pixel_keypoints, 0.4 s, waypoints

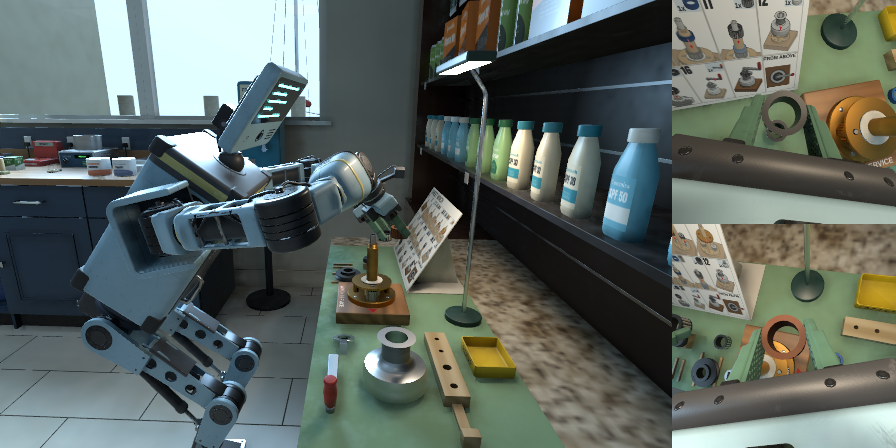R 166 14 1024, 59 67 45, 36 28 -89, 45. L 160 32 1281, 58 81 -5, -42 25 -87, 45. Base. Camera 559, 1 -96 -28

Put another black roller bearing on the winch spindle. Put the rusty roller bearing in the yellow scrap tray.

R573518444596563432606576434 L522440437541490436548484430 B500500500
